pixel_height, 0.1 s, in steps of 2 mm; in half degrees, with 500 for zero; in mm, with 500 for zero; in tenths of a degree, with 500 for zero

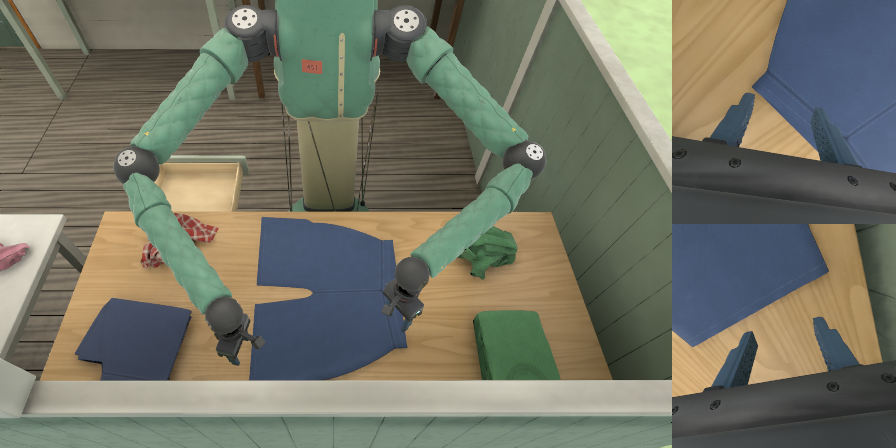R -260 1172 395, 1 100 -6, -23 -6 -97, 62. L 182 1168 487, -8 98 -17, -58 9 81, 62. Base. Camera 2116, 0 82 57, 100 -1 0

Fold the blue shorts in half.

R243356465501493501494 L398321467504517496494
